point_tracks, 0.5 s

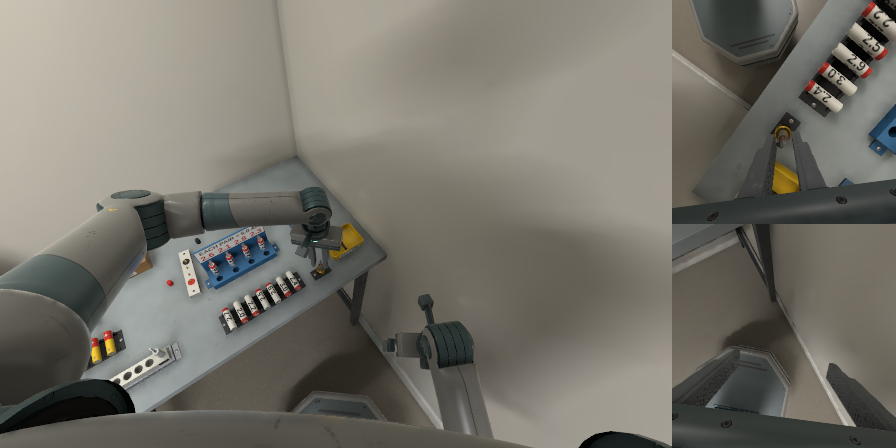R 197 317 745, 0 41 91, 100 3 -2, 128. L -48 114 861, 0 59 81, -98 -14 11, 24. Base. Camera 826, 0 -59 -81
0: (424.4, 345.1, 0.636)
1: (382.6, 345.3, 0.746)
2: (440.4, 347.3, 0.744)
10: (316.5, 239.2, 0.765)
11: (311.6, 260.2, 0.864)
12: (325.9, 262.5, 0.859)
base: (0.000, 0.000, 0.000)

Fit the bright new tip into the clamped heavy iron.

0: (424.4, 345.2, 0.635)
1: (382.6, 345.5, 0.746)
2: (440.5, 347.5, 0.743)
10: (316.9, 239.2, 0.764)
11: (315.9, 260.7, 0.862)
12: (322.5, 261.8, 0.860)
